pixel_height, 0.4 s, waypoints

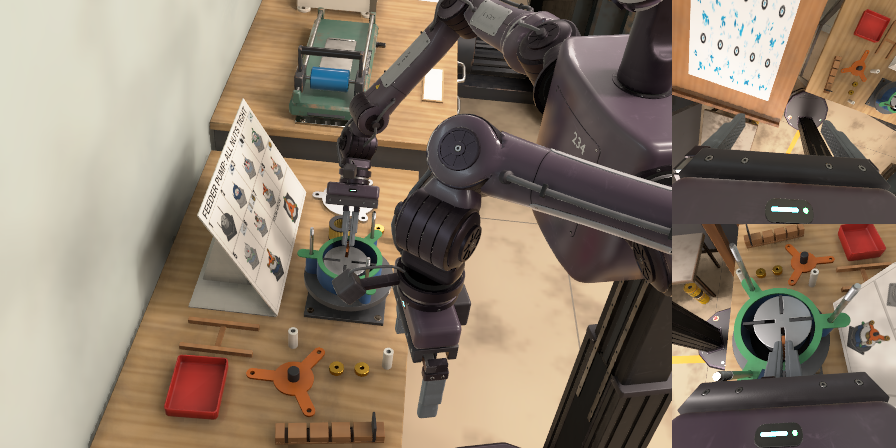R 68 1128 1229, -7 76 -64, -99 0 11, 4. L 117 704 561, 0 100 0, -14 0 99, 110. Base. Camera 1245, 2 66 75, 100 -4 0

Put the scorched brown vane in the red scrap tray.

R349222167500500500496 L415363541500500500500 B500500500
